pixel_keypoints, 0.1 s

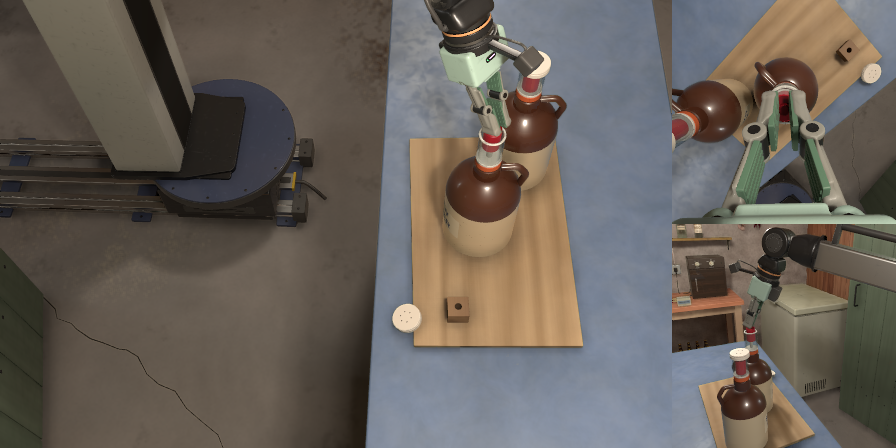R 217 -141 1073, 36 69 62, -70 64 -32, 8. Base. Camera 1173, -7 -50 -86

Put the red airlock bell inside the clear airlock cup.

R634245511660346509651358511
